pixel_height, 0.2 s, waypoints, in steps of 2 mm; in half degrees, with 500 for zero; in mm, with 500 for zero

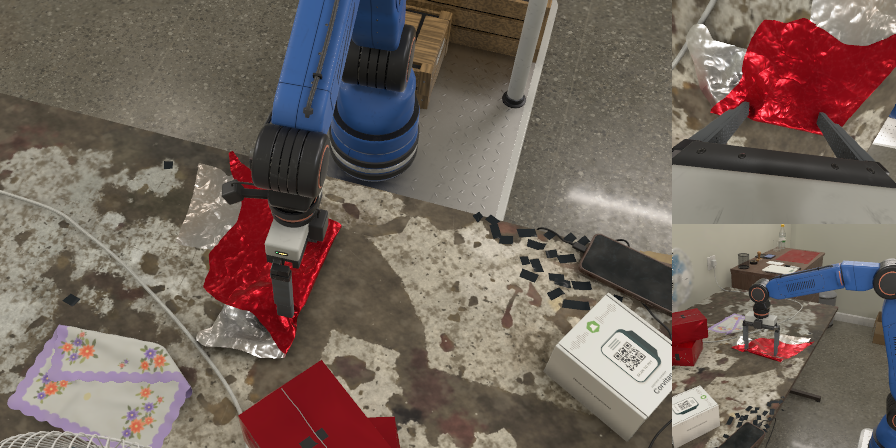R -59 1151 684, -1 100 -1, 25 1 97, 128. Camera 1914, 0 83 56, 100 0 0

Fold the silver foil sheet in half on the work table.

R297273378
